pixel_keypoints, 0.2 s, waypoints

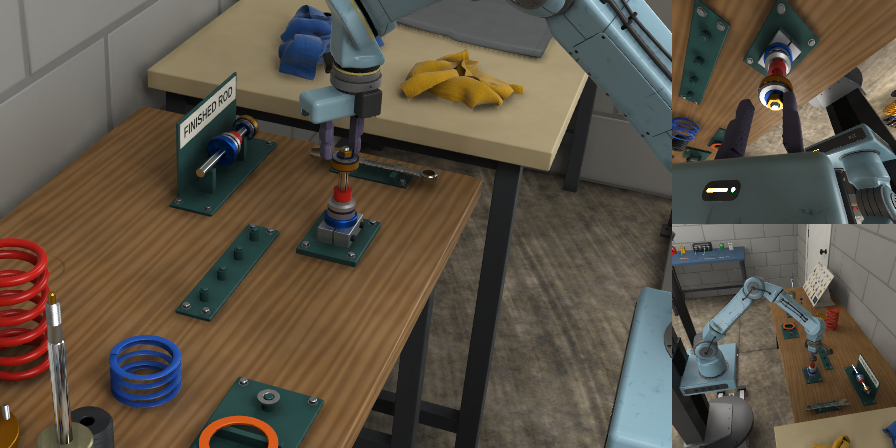R 21 -112 1558, -6 86 52, 84 -24 49, 35. Camera 860, 6 -86 -51

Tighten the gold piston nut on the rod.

R523244494489374489543354500
